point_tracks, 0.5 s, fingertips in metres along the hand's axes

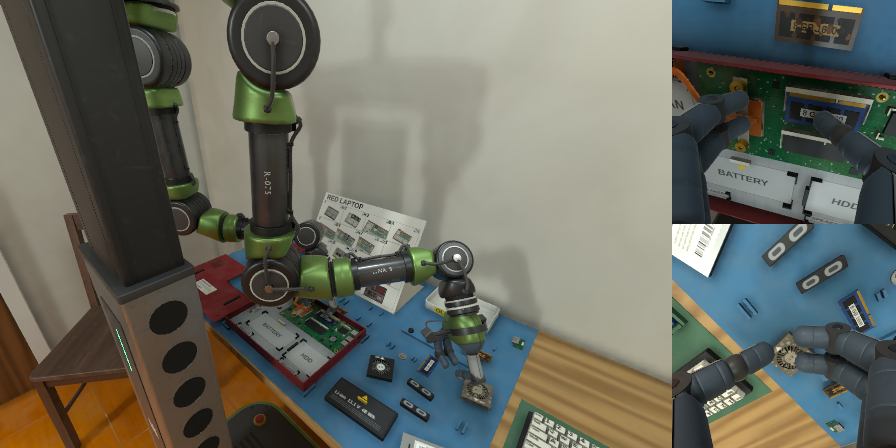R 244 305 650, 0 91 41, -31 -39 87, 14, tips 0 -16 130, 12 15 131, -12 15 130. L -53 246 928, -15 83 53, 73 46 -52, 53, tips 0 33 144, 12 -37 147, -12 -36 147. Base. Camera 652, 0 -91 -41
0: (462.7, 325.2, 0.601)
1: (458.3, 377.0, 0.636)
2: (447.9, 363.9, 0.665)
3 thumb: (0.000, -0.016, 0.130)
4 index: (0.012, 0.015, 0.131)
5 middle: (-0.012, 0.015, 0.130)
10: (322.1, 275.9, 0.864)
11: (325.8, 313.6, 0.909)
12: (308.7, 299.0, 0.947)
13 thumb: (0.000, 0.033, 0.144)
14 index: (0.012, -0.037, 0.147)
15 middle: (-0.012, -0.036, 0.147)
base: (0.000, 0.000, 0.000)

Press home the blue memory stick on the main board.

0: (462.9, 325.1, 0.601)
1: (458.5, 376.9, 0.636)
2: (448.0, 363.8, 0.665)
3 thumb: (0.000, -0.016, 0.129)
4 index: (0.012, 0.015, 0.130)
5 middle: (-0.012, 0.015, 0.131)
10: (321.4, 278.0, 0.868)
11: (325.4, 316.2, 0.912)
12: (306.5, 299.5, 0.953)
13 thumb: (0.000, 0.042, 0.147)
14 index: (0.012, -0.037, 0.146)
